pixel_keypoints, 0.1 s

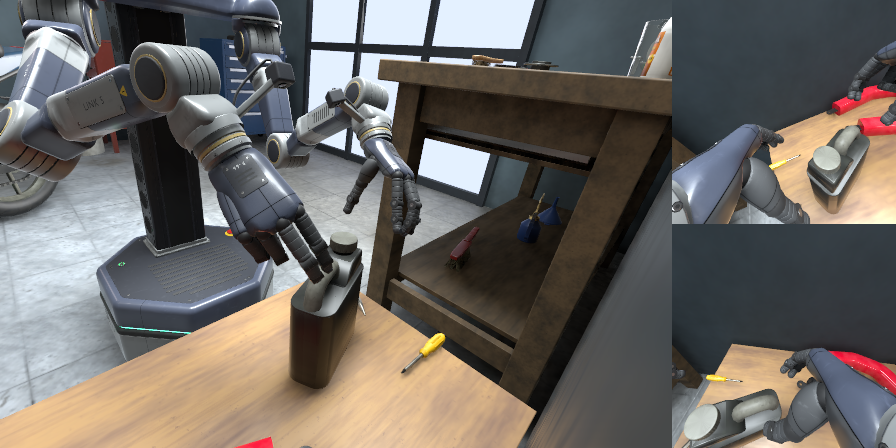R -41 31 417, 30 68 67, 50 49 -72, 71, tips 15 3 124, 24 89 125, 6 91 125, -10 40 66, -22 39 60. L 64 -12 572, -30 95 11, -69 -29 66, 96, tips 15 12 123, 21 -104 125, 4 -107 125, -13 -107 121, -28 -105 102. Camera 453, 8 -90 -43

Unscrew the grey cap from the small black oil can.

R451371537470477511490529508t500504500i500497500m500497500r500501499l500500500 L554407577507487530560512551t500500501i500498499m500501499r500500500l500501500
